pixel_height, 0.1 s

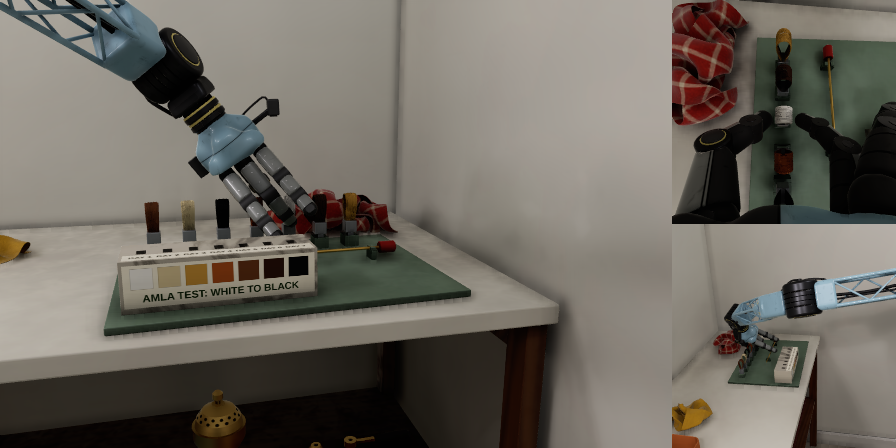R -85 173 880, 59 80 15, 25 -1 -97, 31, tips 0 -28 176, 30 123 159, 0 26 179, -30 123 159. Camera 246, 0 22 98, 100 0 0

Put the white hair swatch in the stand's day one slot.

R282218060500500501493t500504500i500503497m500494499r500503497
